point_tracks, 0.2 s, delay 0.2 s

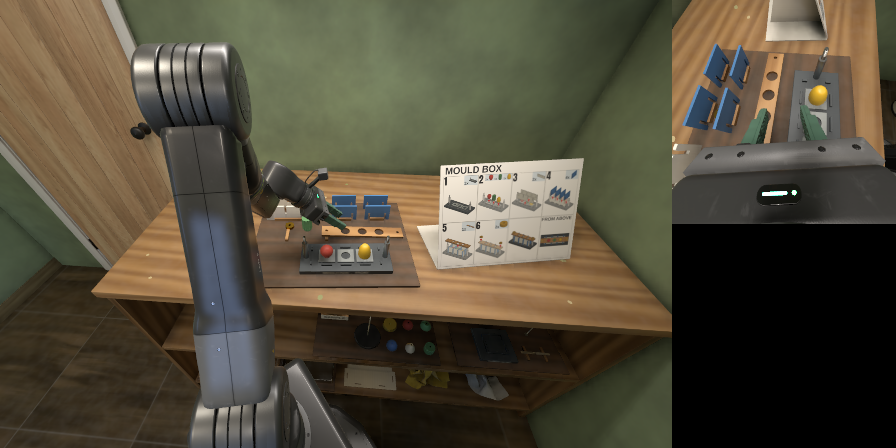R 10 -13 792, 71 44 56, 19 64 -74, 46. Base. Head -34 42. Camera 1489, 0 -74 -67
0: (307.1, 198.6, 0.725)
1: (336.2, 211.7, 0.816)
2: (340.6, 225.9, 0.767)
base: (0.000, 0.000, 0.000)
head: (-0.601, 0.731)

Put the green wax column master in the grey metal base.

0: (287.4, 195.0, 0.737)
1: (308.6, 202.9, 0.852)
2: (320.7, 213.3, 0.812)
